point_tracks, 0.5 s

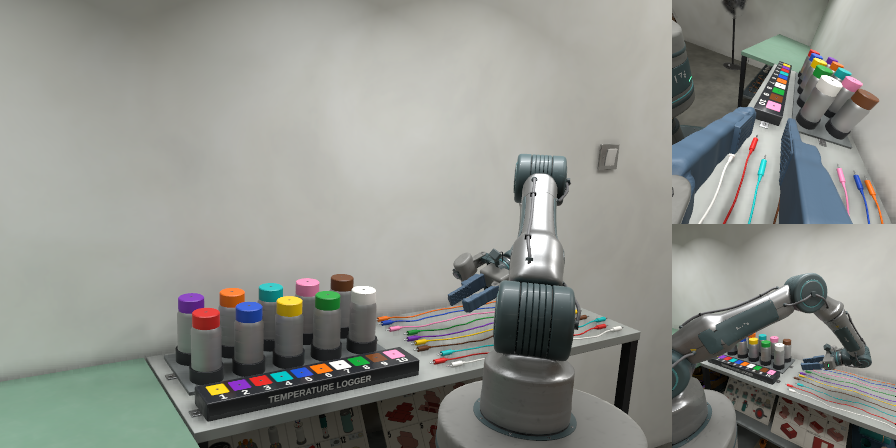R 294 186 1693, -84 43 -34, -48 -26 84, 36. Base. Camera 691, 3 -97 -22
0: (490.6, 276.0, 1.734)
1: (461.0, 302.1, 1.670)
2: (446.8, 294.2, 1.717)
base: (0.000, 0.000, 0.000)

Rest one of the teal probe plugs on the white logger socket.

0: (489.3, 292.8, 1.744)
1: (459.7, 319.5, 1.680)
2: (445.7, 311.2, 1.727)
